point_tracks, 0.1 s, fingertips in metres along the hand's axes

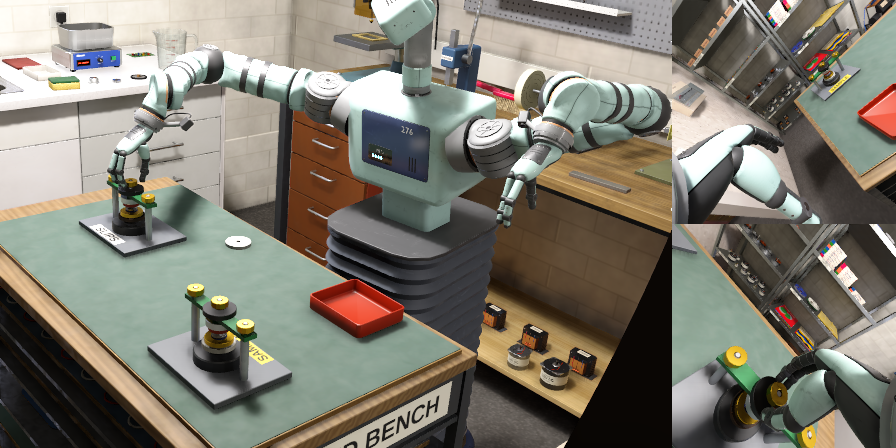R -432 -94 1724, -6 91 40, -71 24 -66, 34, tips 13 16 104, 20 63 105, 5 63 105. L 297 -21 1326, -7 92 40, 64 -26 72, 81, tips 13 10 103, 18 -89 104, 3 -90 105. Camera 767, 7 -92 -40
0: (129.0, 124.3, 1.675)
1: (142.3, 176.1, 1.741)
2: (119.8, 181.3, 1.706)
3 thumb: (0.013, 0.016, 0.104)
4 index: (0.020, 0.063, 0.105)
5 middle: (0.005, 0.063, 0.105)
10: (529.3, 140.1, 1.279)
11: (531.6, 202.9, 1.362)
12: (501.8, 218.3, 1.290)
13 thumb: (0.013, 0.010, 0.103)
14 index: (0.018, -0.089, 0.104)
15 middle: (0.003, -0.090, 0.105)

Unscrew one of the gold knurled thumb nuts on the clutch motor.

0: (128.6, 124.2, 1.673)
1: (143.6, 178.1, 1.730)
2: (117.2, 179.1, 1.714)
4 index: (0.020, 0.062, 0.105)
5 middle: (0.005, 0.062, 0.105)
10: (529.1, 140.1, 1.279)
11: (531.3, 202.9, 1.362)
12: (501.6, 218.4, 1.290)
